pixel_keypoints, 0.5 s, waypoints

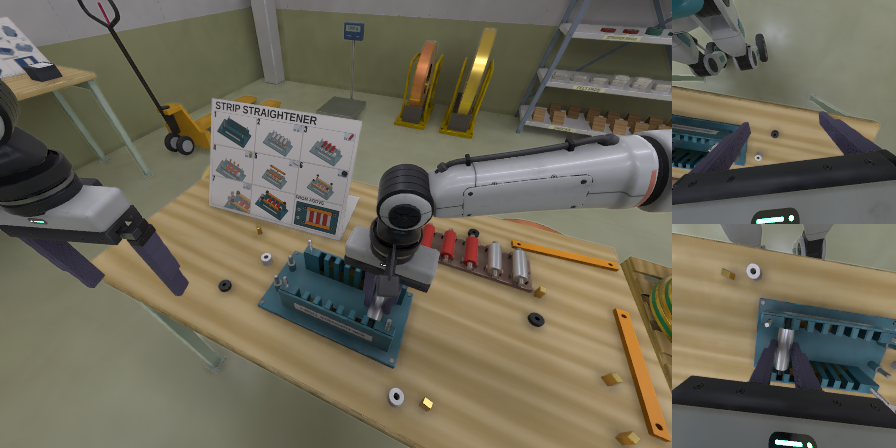R 81 148 487, 0 69 72, -92 -29 28, 28. L -304 86 389, 0 70 71, -100 -7 7, 128. Base. Camera 518, 0 -70 -72

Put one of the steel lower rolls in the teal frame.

R549567521545622525535617509 L243501499 B500500500
